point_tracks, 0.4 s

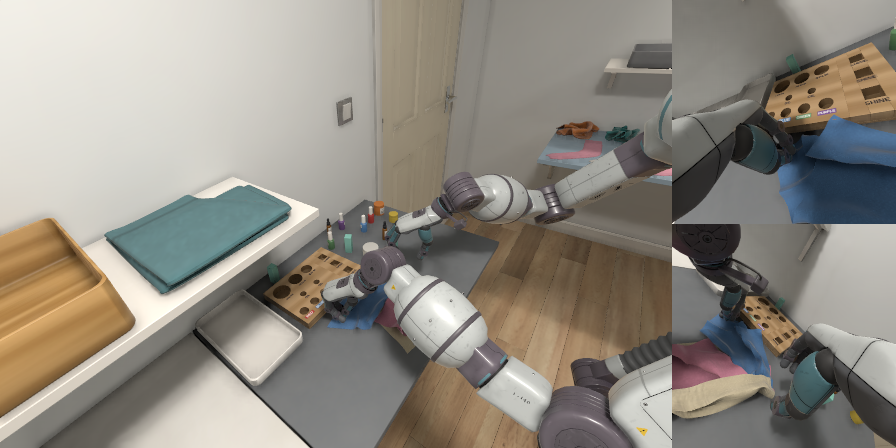R 223 89 972, 1 81 59, -96 -16 24, 55, tips 21 21 153, 30 96 155, 6 96 155. L 20 261 905, 8 82 57, 98 5 -21, 0, tips 25 -58 151, 37 -66 153, 10 -58 154. Base. Camera 755, -9 -82 -57
0: (412.0, 220.2, 0.902)
1: (419.2, 253.9, 0.963)
2: (394.7, 249.5, 0.981)
3: (0.021, 0.021, 0.153)
4: (0.030, 0.096, 0.155)
5: (0.006, 0.096, 0.155)
10: (339.0, 283.9, 0.837)
11: (345.5, 313.8, 0.903)
12: (338.7, 313.1, 0.907)
13: (0.025, -0.058, 0.151)
14: (0.037, -0.066, 0.153)
15: (0.010, -0.058, 0.154)
base: (0.000, 0.000, 0.000)

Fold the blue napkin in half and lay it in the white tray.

0: (412.0, 220.2, 0.902)
1: (419.3, 253.9, 0.963)
2: (394.8, 249.6, 0.981)
3: (0.021, 0.020, 0.153)
10: (339.1, 281.2, 0.819)
11: (344.9, 312.0, 0.885)
12: (337.9, 311.2, 0.889)
13: (0.026, -0.090, 0.135)
14: (0.029, -0.048, 0.146)
15: (0.007, -0.047, 0.147)
